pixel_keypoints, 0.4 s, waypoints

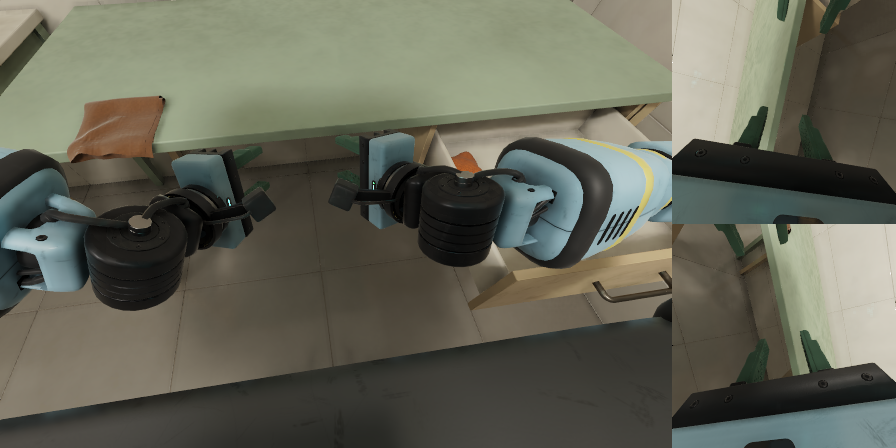R 15 -99 421, -49 -45 75, -6 -84 -54, 45. L -119 -80 411, 26 -53 81, 7 84 53, 45. Base. Head -8 58. Camera 1179, 0 -53 -85

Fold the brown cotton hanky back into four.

R559443500509431500507370500 L368477501424448501414387501 B512545500 E501500
